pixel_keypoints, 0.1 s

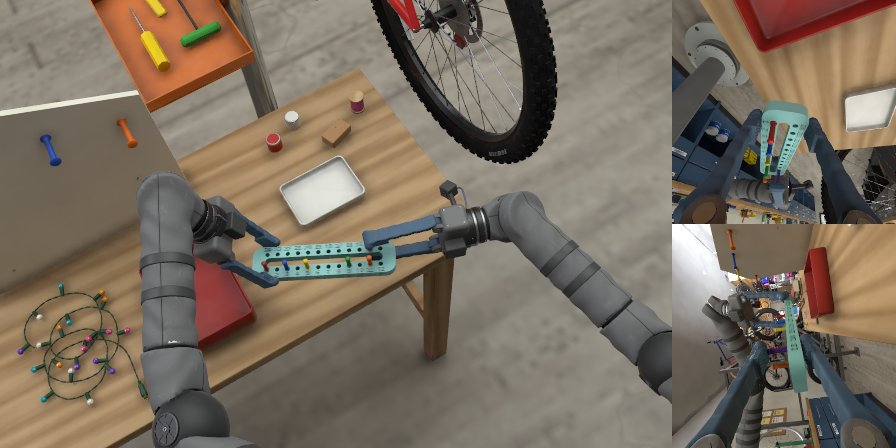R 65 40 1219, -98 21 1, 11 48 87, 44. L -119 65 1233, 54 40 74, 0 -88 47, 58. Camera 1245, -11 -47 -87

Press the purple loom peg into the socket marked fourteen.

R604512501535523506538543496 L387514500432528499430582502
